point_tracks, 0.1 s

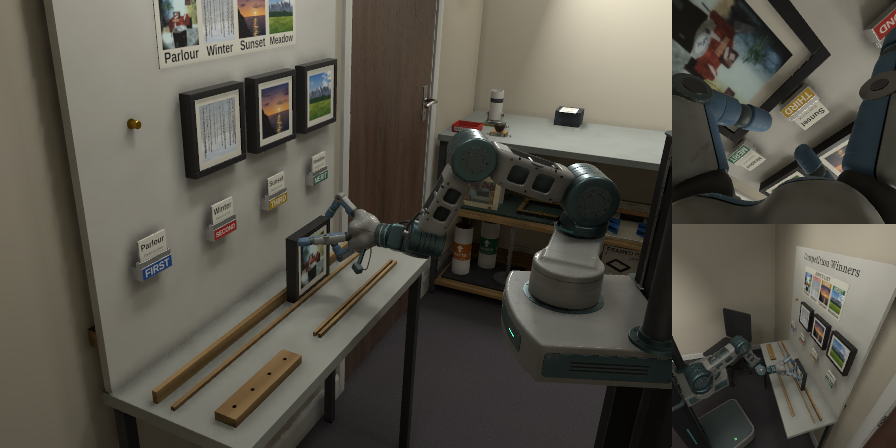R -36 1 1594, -88 -16 45, -2 -93 -37, 40, tips 0 -29 128, 124 0 138, 0 30 128, -124 0 138. Camera 809, 1 -92 -38
0: (363.4, 230.9, 1.540)
1: (321.4, 234.2, 1.605)
2: (320.8, 212.3, 1.583)
3: (0.000, -0.029, 0.128)
4: (0.124, 0.000, 0.138)
5: (0.000, 0.030, 0.128)
6: (-0.124, 0.000, 0.138)

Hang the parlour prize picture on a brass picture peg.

0: (360.0, 239.1, 1.553)
1: (318.5, 241.7, 1.618)
2: (318.0, 219.9, 1.595)
